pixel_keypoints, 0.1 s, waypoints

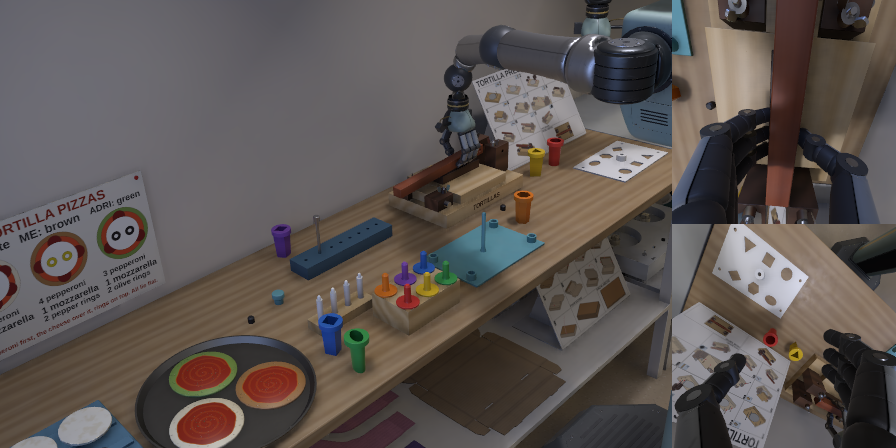R 731 -445 2054, 8 88 47, -14 48 -87, 90, tips 0 -54 145, 23 53 146, 0 53 146, -23 53 147. L 349 -190 2060, 7 89 45, -66 -29 69, 24, tips 0 21 144, 23 -20 146, 0 -21 146, -23 -21 146. Base. Camera 949, -8 -88 -47

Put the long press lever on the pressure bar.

R757205500750259500756276500t500500500i500501500m500500500r500500500 L620340500617398498625401503t500474488i500515495m500514495r500515495 B500500499
